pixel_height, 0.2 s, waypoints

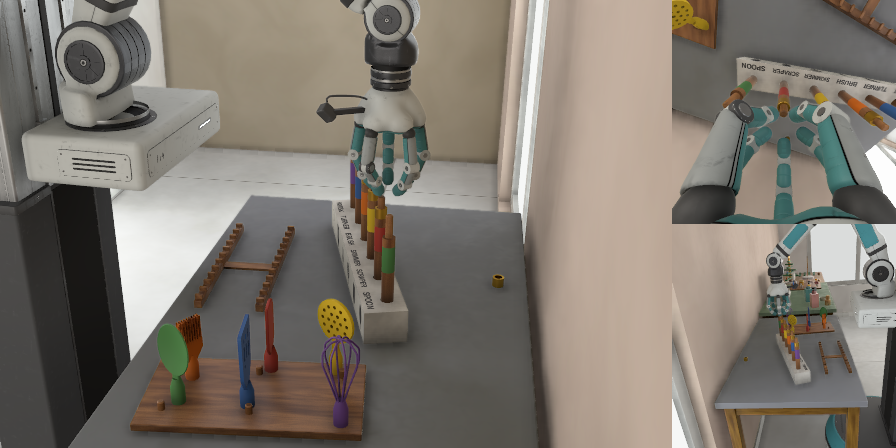R 80 452 1176, 0 100 0, 62 0 78, 33, tips 0 -24 147, 23 -7 146, 14 20 146, -14 20 146, -23 -8 147. Base. Camera 669, 0 41 91, 100 0 0

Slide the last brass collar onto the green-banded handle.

R414177218500498500501t500500500i500500500m499499501r501500501l500500500 B500500500
